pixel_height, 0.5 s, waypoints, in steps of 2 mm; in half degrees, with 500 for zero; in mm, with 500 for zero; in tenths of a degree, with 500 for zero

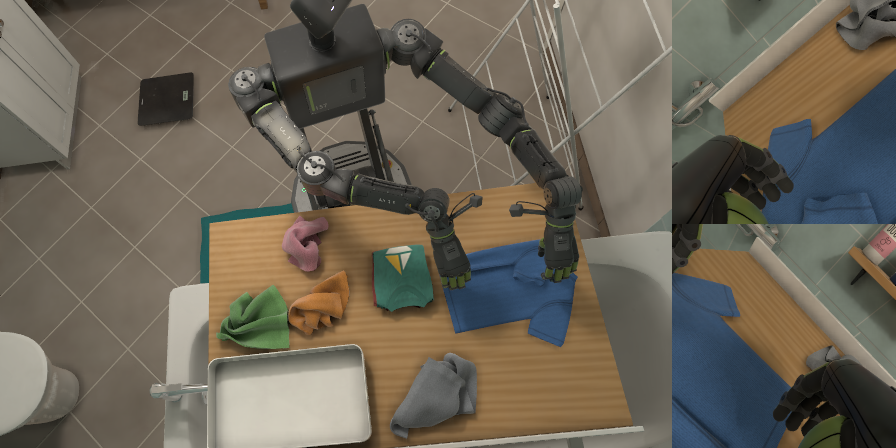R 163 1316 390, 3 100 -8, 37 -9 -93, 30, tips 15 24 124, 21 70 125, 4 69 126, -13 70 121, -27 72 109. L 383 1310 402, 0 100 0, -8 0 100, 40, tips 15 -19 124, 21 -74 125, 4 -75 125, -13 -75 122, -28 -77 109. Base. Camera 2248, -10 92 38, 99 11 0

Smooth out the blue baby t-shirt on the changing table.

R456273464500500500500t500500500i500500500m500500500r500500500l500500500 L544265466500500500499t500500500i500499500m500500500r500501500l500500501 B584538468
